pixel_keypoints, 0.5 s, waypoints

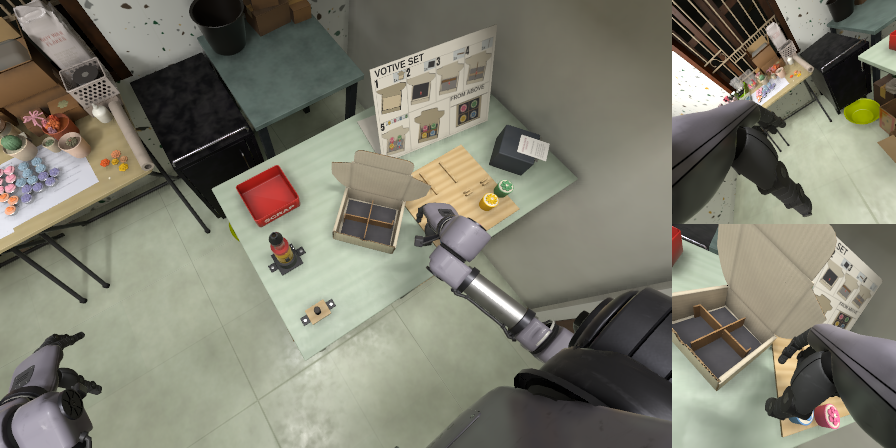R 236 16 859, -4 43 90, 0 -90 43, 34, tips 15 13 125, 23 80 126, 5 44 73, -11 40 65, -27 38 59. L -505 280 643, 0 36 93, 60 74 -29, 96, tips 15 12 123, 26 -105 124, 5 -106 125, -16 -106 122, -40 -102 103. Base. Camera 930, 0 -36 -93

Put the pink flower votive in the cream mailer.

R636475515611517517623492513t500496500i501504500m500500502r500499501l500500500 L197711501
